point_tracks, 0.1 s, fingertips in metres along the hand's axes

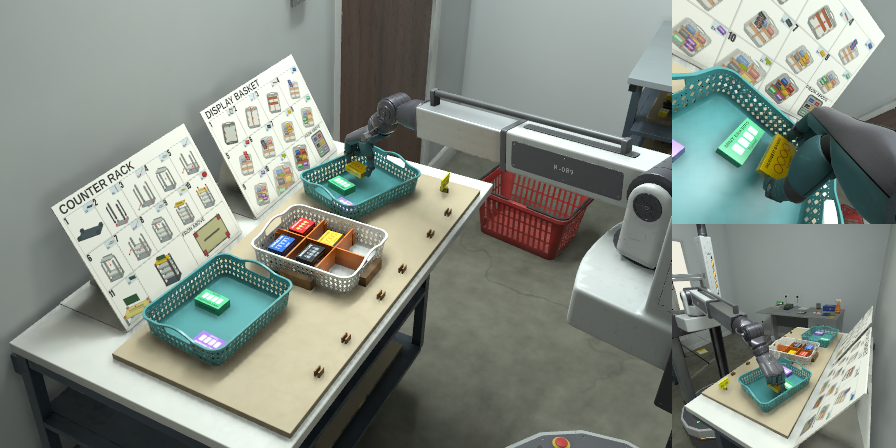R 58 -151 2134, 0 84 55, -69 -39 61, 30, tips 15 11 122, 15 81 123, 7 31 74, -8 28 67, -17 30 58. Base. Camera 1139, 1 -83 -56
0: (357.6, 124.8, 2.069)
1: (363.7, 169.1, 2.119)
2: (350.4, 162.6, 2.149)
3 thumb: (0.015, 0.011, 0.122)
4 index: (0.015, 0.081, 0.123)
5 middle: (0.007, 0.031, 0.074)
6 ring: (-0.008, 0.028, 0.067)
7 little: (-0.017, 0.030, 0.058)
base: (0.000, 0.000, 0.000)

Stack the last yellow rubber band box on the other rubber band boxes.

0: (358.0, 111.4, 2.043)
1: (362.1, 155.6, 2.098)
2: (352.7, 150.9, 2.119)
3 thumb: (0.016, 0.028, 0.120)
4 index: (0.017, 0.063, 0.122)
5 middle: (0.007, 0.032, 0.072)
6 ring: (-0.008, 0.029, 0.065)
7 little: (-0.016, 0.031, 0.057)
